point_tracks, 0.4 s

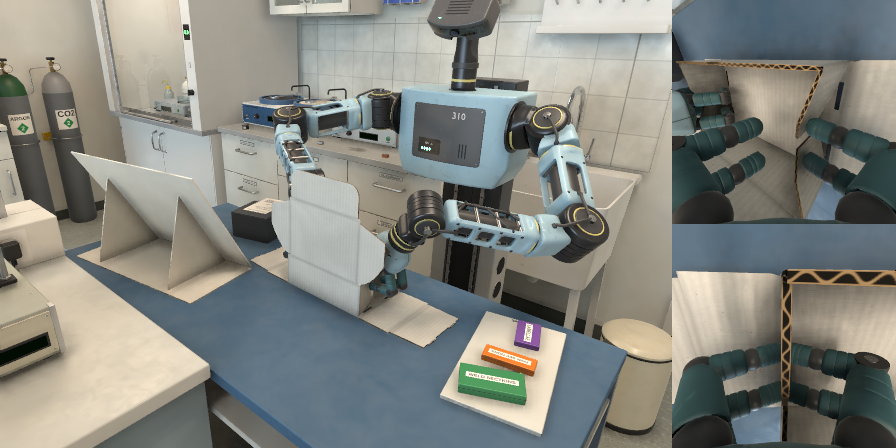R -64 118 1112, -1 93 36, 75 25 -61, 0, tips 19 -6 107, 19 7 107, -19 6 103, -19 -7 102. L 67 113 989, -43 59 68, 59 76 -29, 34, tips 19 25 109, 19 -25 109, -19 -25 109, -19 25 109. Base. Camera 1407, 1 -93 -38
0: (307.9, 225.9, 1.068)
1: (305.4, 271.2, 1.118)
2: (311.4, 273.8, 1.106)
3: (0.019, -0.006, 0.107)
4: (0.019, 0.007, 0.107)
5: (-0.019, 0.006, 0.103)
6: (-0.019, -0.007, 0.102)
10: (395.7, 244.6, 0.907)
11: (374.0, 286.4, 0.981)
12: (358.7, 266.4, 0.996)
13: (0.019, 0.025, 0.109)
14: (0.019, -0.025, 0.109)
15: (-0.019, -0.025, 0.109)
16: (-0.019, 0.025, 0.109)
base: (0.000, 0.000, 0.000)

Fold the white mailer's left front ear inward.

0: (307.5, 230.8, 1.073)
1: (305.4, 275.4, 1.124)
2: (311.4, 278.1, 1.112)
3: (0.019, 0.001, 0.103)
4: (0.019, -0.003, 0.100)
5: (-0.019, -0.002, 0.102)
6: (-0.019, 0.002, 0.101)
10: (382.8, 233.1, 0.939)
11: (368.3, 279.2, 1.005)
12: (352.1, 261.9, 1.025)
14: (0.019, -0.026, 0.109)
15: (-0.019, -0.025, 0.110)
